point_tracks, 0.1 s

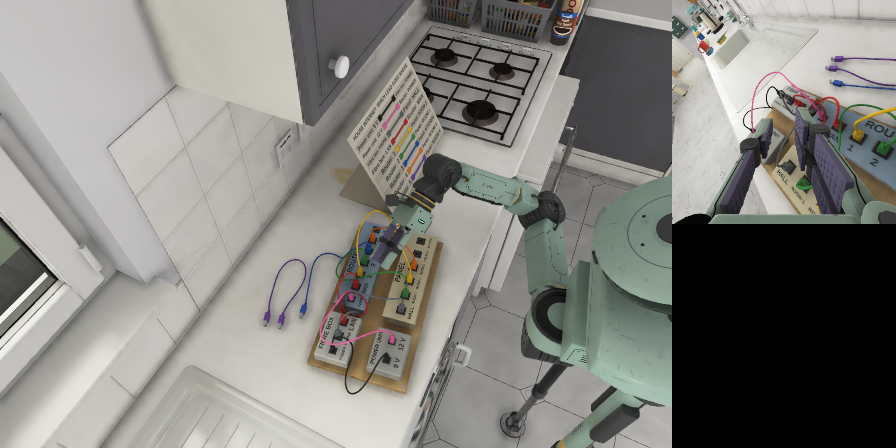R 115 82 1190, -53 84 9, -34 -32 88, 26. Base. Camera 1197, -6 -61 -79
0: (411.4, 215.0, 1.179)
1: (387.8, 261.3, 1.170)
2: (379.5, 254.0, 1.210)
base: (0.000, 0.000, 0.000)

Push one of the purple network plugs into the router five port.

0: (403.4, 217.5, 1.167)
1: (377.7, 263.4, 1.166)
2: (372.6, 256.1, 1.209)
